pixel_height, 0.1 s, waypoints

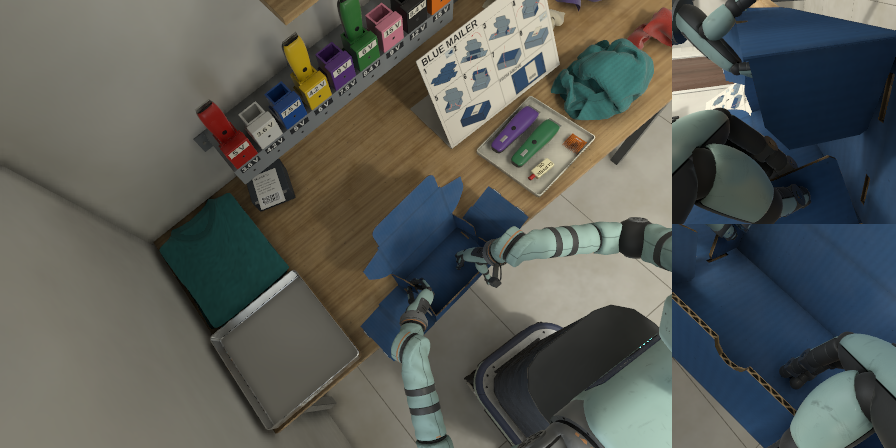R 126 1242 297, 4 94 -34, -76 25 60, 74, tips 12 -5 104, 18 83 106, 5 80 104. L -36 1214 260, -41 67 62, -75 13 -64, 0, tips 14 -33 104, 18 -44 105, 4 -44 105. Base. Camera 1268, -18 92 34, 98 19 0

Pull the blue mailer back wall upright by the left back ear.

R472273018498500498484t501504501i500500500m499499502 L413288048508500506500t501485494i499510496m499504498 B500500500
